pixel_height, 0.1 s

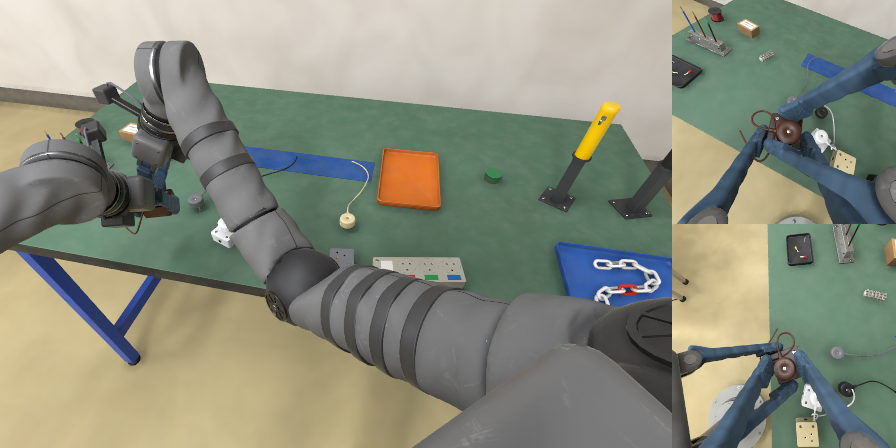R -335 439 499, -46 88 6, 11 -1 99, 33. L -333 463 488, -8 76 65, 99 0 12, 49. Camera 607, 0 72 69, 100 0 0

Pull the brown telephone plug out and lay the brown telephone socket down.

R146184185500500500490 L156210134499500500488
